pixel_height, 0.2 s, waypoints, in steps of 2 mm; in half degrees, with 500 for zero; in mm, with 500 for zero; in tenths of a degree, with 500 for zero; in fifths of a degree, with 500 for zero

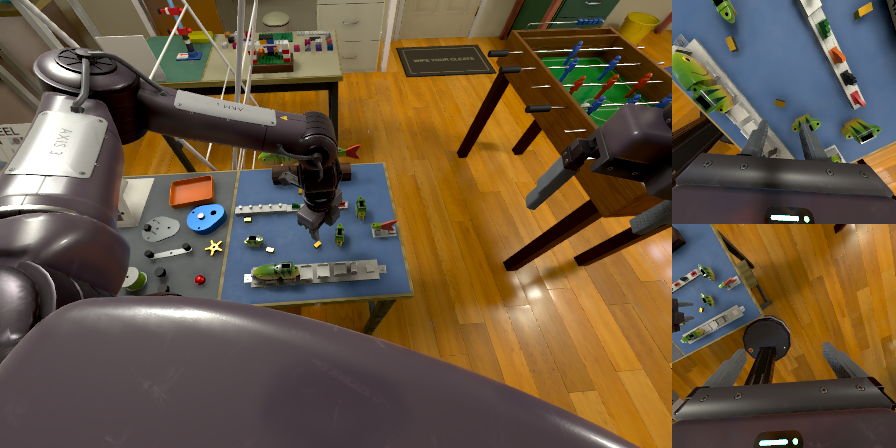R 308 271 181, 0 100 0, 95 0 -30, 110. L -37 595 341, -1 100 -1, 59 1 81, 45. Base. Head 18 59. Camera 1499, 0 86 51, 100 0 0

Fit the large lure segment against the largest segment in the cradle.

R587209614500500500500 L336217450500535499500 B500500500 E498500
